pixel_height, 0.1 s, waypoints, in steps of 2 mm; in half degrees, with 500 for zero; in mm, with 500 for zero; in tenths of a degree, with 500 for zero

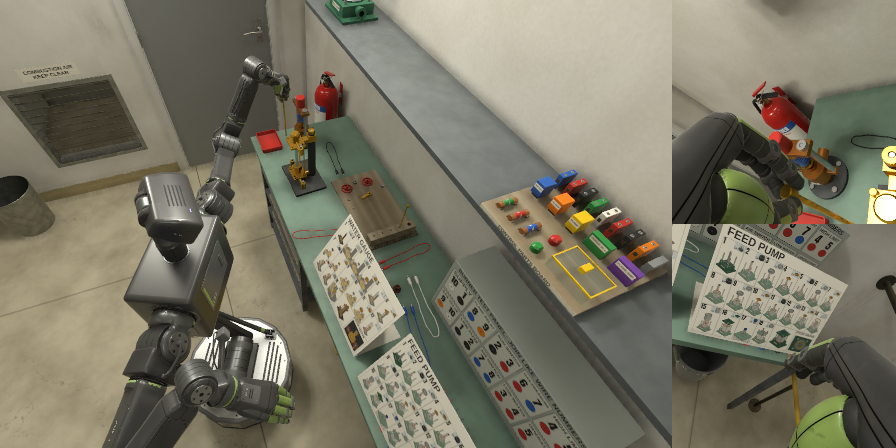R -127 908 167, -1 100 0, 100 0 -6, 96, tips 15 -12 123, 21 106 124, 4 106 125, -13 107 122, -28 104 102. L -180 841 1268, 4 99 12, -50 12 -85, 2, tips 14 -37 124, 24 -53 125, 5 -55 125, -10 -43 56, -22 -42 51. Base. Camera 2114, 3 80 60, 100 -4 0

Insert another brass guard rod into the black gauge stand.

R264399603501501499500t500500500 L284098635500500500498t503482493i497509495m500510495r500500499l501501501 B500500500
